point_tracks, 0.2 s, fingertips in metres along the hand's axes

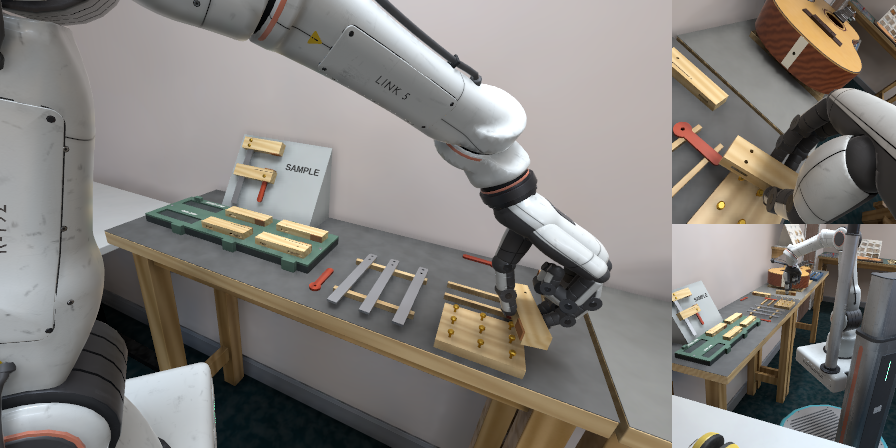R 293 128 493, -5 91 42, 97 15 -21, 28, tips 21 42 176, 33 91 178, 9 91 178, -14 60 79, -31 60 72. Base. Camera 392, 6 -91 -42
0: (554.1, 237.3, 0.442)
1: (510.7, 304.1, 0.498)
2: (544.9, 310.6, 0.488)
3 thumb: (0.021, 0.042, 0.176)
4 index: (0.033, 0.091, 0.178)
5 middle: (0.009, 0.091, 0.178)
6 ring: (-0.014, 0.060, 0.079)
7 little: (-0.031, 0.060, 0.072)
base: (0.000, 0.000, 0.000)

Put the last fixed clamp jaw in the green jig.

0: (503.4, 222.3, 0.468)
1: (472.0, 289.1, 0.520)
2: (493.4, 291.9, 0.516)
3 thumb: (0.024, 0.076, 0.164)
4 index: (0.031, 0.073, 0.172)
5 middle: (0.008, 0.075, 0.171)
6 ring: (-0.014, 0.061, 0.079)
